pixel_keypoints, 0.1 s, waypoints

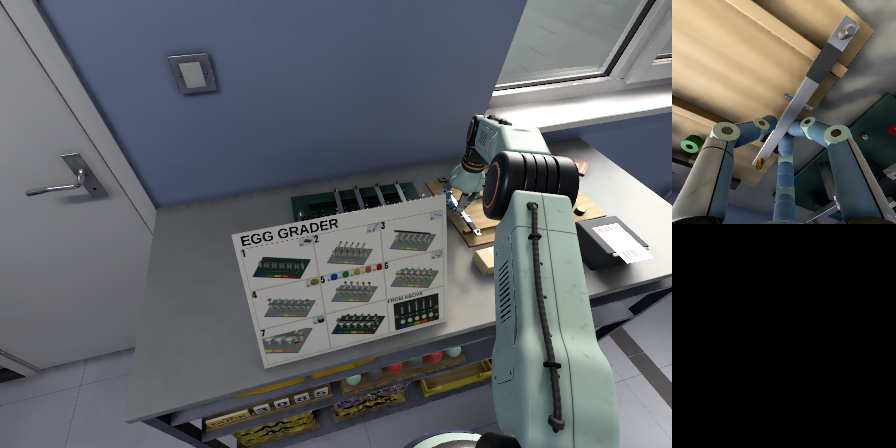R 358 -50 950, 0 67 74, -97 19 -17, 12, tips 0 -17 146, 9 8 144, -9 8 144. Base. Head -15 48. Camera 704, 0 -67 -74

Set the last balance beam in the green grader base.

R631426500622472499616474501t500514494i494491496m506491496 B500500500 E499497
